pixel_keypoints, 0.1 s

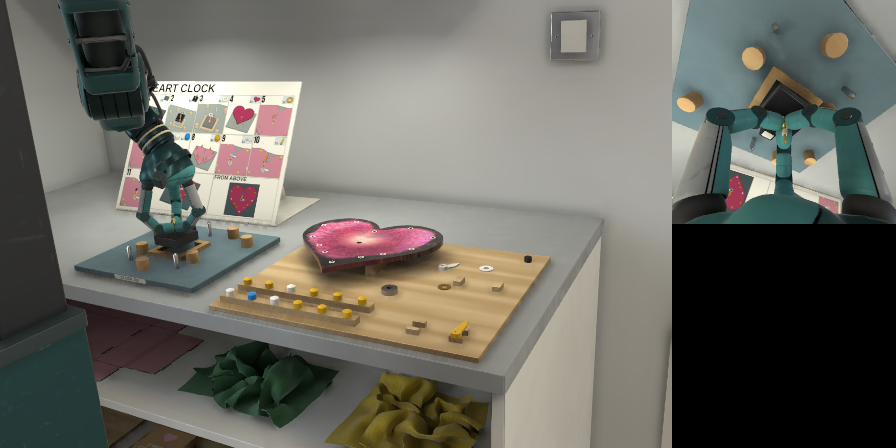R -286 14 1293, 6 95 31, -91 -8 41, 3, tips 0 -9 136, 9 5 136, -8 5 136. Base. Camera 1314, -7 -95 -32

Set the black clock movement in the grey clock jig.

R331413500345511501337510499t500505497i494495495m504498497 B500500500
